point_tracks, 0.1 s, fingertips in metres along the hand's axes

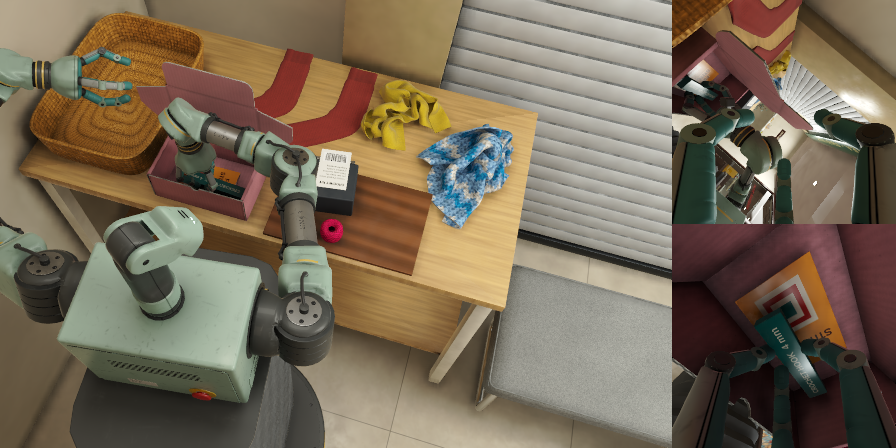R -326 -104 1502, 3 51 86, 97 -21 10, 27, tips 0 -20 145, 26 15 148, -14 5 143. L -474 -318 1354, 93 0 36, -5 -99 14, 77, tips 0 47 146, 40 -23 147, -40 -23 147. Base. Camera 2128, 4 -49 -87
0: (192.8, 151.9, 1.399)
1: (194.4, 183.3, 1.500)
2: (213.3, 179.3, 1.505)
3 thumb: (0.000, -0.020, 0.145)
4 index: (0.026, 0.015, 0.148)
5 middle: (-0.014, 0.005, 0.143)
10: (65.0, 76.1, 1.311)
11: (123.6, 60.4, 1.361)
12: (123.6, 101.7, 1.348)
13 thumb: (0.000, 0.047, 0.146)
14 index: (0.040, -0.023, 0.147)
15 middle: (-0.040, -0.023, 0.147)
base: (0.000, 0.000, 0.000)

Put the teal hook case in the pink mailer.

0: (194.7, 158.3, 1.420)
1: (199.1, 188.0, 1.522)
2: (211.7, 185.4, 1.525)
3 thumb: (0.000, -0.016, 0.143)
4 index: (0.010, 0.006, 0.141)
5 middle: (-0.012, 0.006, 0.142)
10: (65.0, 76.1, 1.310)
11: (123.5, 60.3, 1.361)
12: (123.6, 101.8, 1.347)
13 thumb: (0.000, 0.046, 0.147)
